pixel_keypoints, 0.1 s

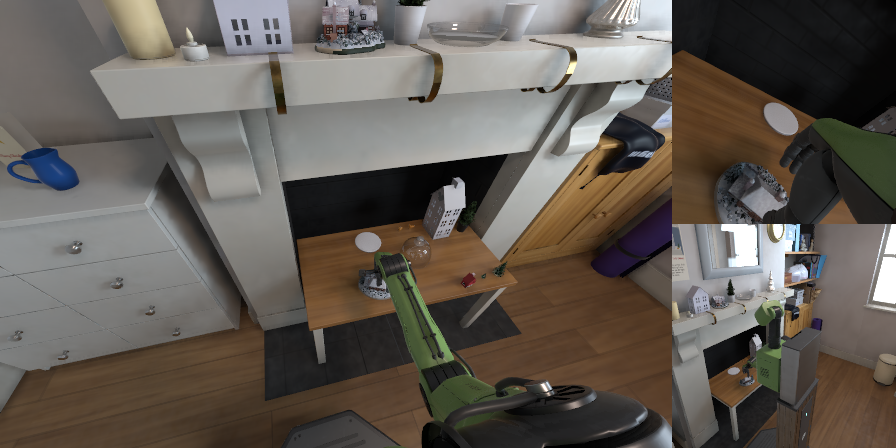R 151 182 854, 2 71 71, 8 -70 71, 54, tips 15 12 124, 21 81 125, 4 81 126, -13 82 121. Base. Head -14 45. Camera 833, 0 -71 -70

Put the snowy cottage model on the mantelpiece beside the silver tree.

R545543501541586506540563497t500500500i500500500m500499500r500500500 B500500500 E500499
